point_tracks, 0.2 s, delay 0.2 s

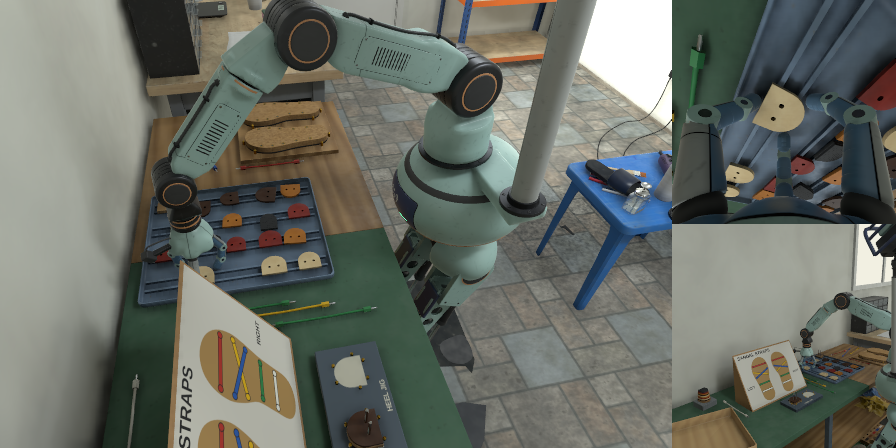R -296 107 1014, 0 73 69, -19 -67 71, 59, tips 0 -37 146, 32 18 146, -32 19 146. Base. Camera 797, 0 -73 -69
0: (188.5, 232.7, 0.932)
1: (200.0, 285.4, 0.986)
2: (200.5, 258.7, 1.042)
3: (0.000, -0.037, 0.146)
4: (0.032, 0.018, 0.146)
5: (-0.032, 0.019, 0.146)
base: (0.000, 0.000, 0.000)

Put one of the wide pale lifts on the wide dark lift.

0: (188.6, 232.7, 0.932)
1: (200.0, 284.1, 0.988)
2: (200.5, 259.8, 1.039)
3: (0.000, -0.035, 0.146)
4: (0.030, 0.017, 0.147)
5: (-0.028, 0.016, 0.146)
